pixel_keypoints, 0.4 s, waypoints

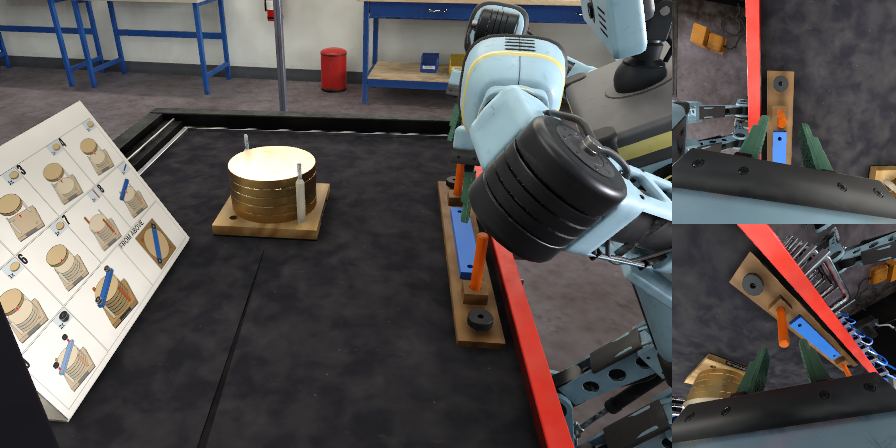R 252 -167 1041, -23 95 21, 79 31 -53, 42. L 212 -11 758, -7 96 28, -95 -15 27, 42. Base. Camera 528, -1 -87 -50

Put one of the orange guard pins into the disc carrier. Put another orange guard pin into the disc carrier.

R644292507613378505639388508 L659378506626498504667508505 B500500500
